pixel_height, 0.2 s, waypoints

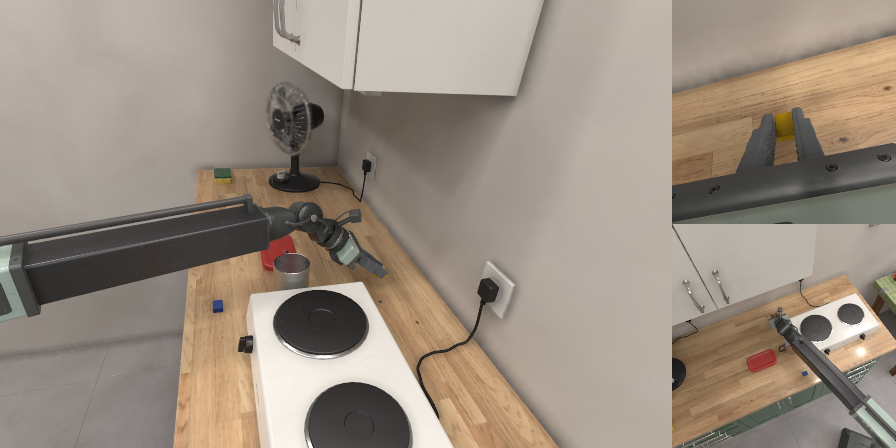R 154 559 807, 76 63 18, 24 -1 -97, 21. Camera 610, 4 48 88, 100 -8 0

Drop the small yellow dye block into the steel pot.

R379258082500500499494
